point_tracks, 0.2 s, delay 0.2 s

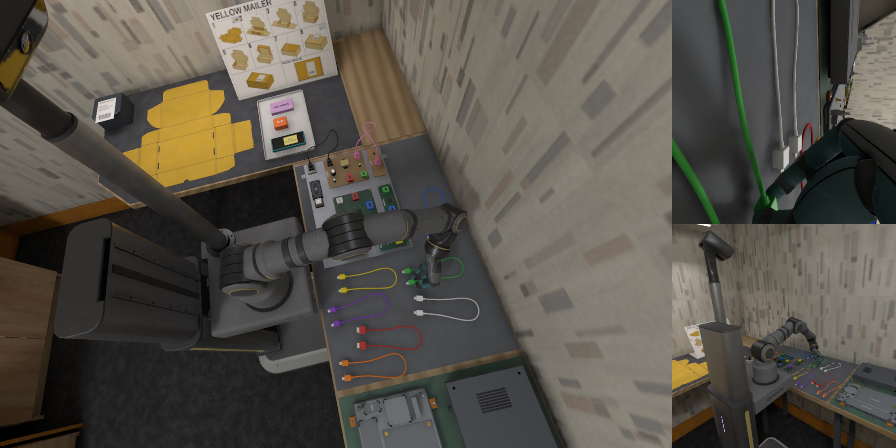R 225 166 868, -52 46 72, 22 89 -41, 4, tips 13 25 104, 13 46 106, 5 38 53. Base. Camera 903, -12 -39 -91
0: (447.2, 266.2, 0.781)
1: (412.7, 277.2, 0.873)
2: (415.5, 285.4, 0.863)
3: (0.013, 0.025, 0.104)
4: (0.013, 0.046, 0.106)
5: (0.005, 0.038, 0.053)
base: (0.000, 0.000, 0.000)

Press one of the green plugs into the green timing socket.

0: (441.2, 249.4, 0.723)
1: (412.2, 263.4, 0.826)
2: (414.6, 270.4, 0.817)
3: (0.014, 0.039, 0.101)
4: (0.016, 0.032, 0.100)
5: (0.005, 0.038, 0.052)
